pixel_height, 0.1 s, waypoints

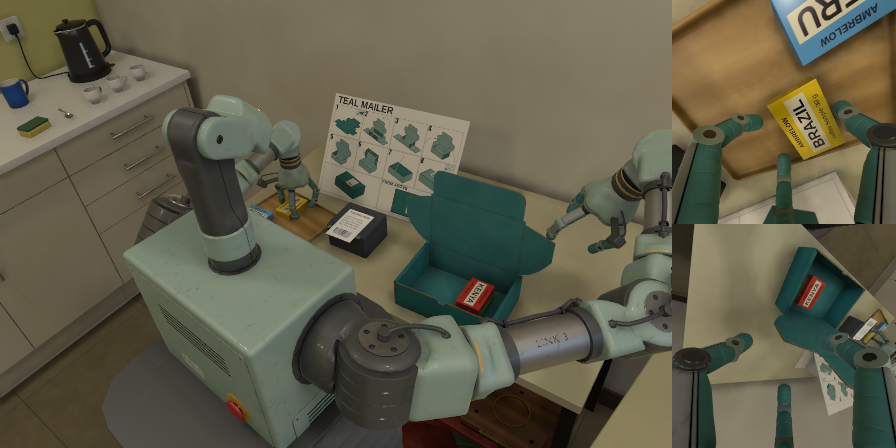R 386 701 780, -31 89 34, -67 -46 59, 80, tips 0 -48 147, 42 24 147, -42 24 147. L -206 920 1218, 0 100 -1, -78 0 62, 77, tips 0 68 146, 31 -18 147, -31 -18 146. Base. Camera 951, -7 63 77, 99 11 0

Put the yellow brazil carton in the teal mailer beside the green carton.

R572229250500500500499t500501501i501500500m499500500 L298206031500499500498t500495500i499501500m501500500 B499499500
